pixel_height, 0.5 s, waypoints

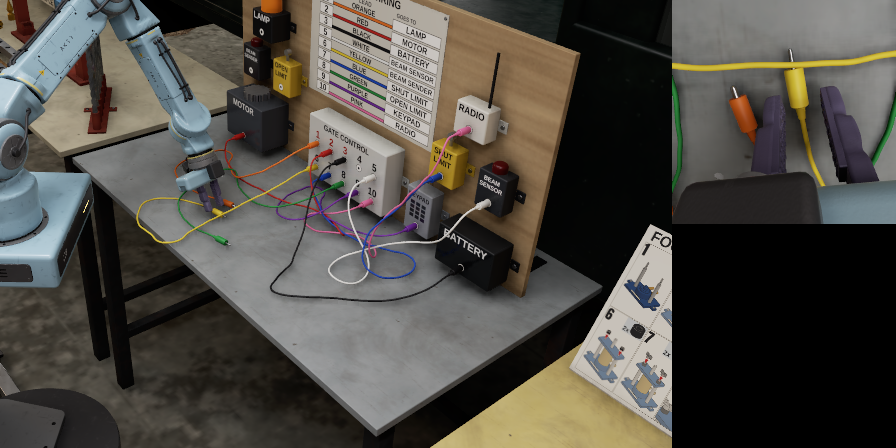R -226 976 1573, 33 90 -28, -63 -1 -78, 24. Base. Camera 1004, 3 55 84, 100 -5 0

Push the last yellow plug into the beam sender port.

R218207014 B500500500
